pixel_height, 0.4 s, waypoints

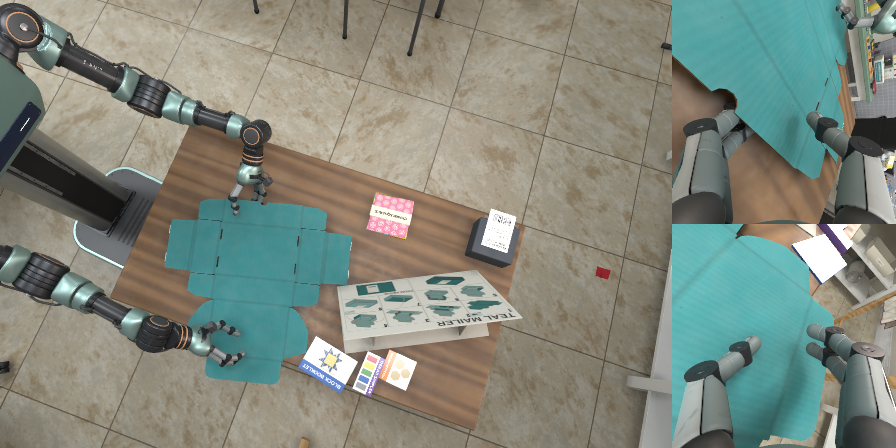R -284 1286 -24, 74 66 -12, 27 -45 -85, 50, tips 0 -35 145, 12 33 146, -12 33 146. L -281 1285 373, -23 63 -74, -60 -69 -40, 50, tips 0 34 146, 12 -33 146, -12 -33 147. Base. Camera 1327, 0 97 24, 100 1 0

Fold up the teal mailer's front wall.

R242301039517486506501t500500500i500500500m500500500 L244207042t500500500i500500501m500499500 B500500500
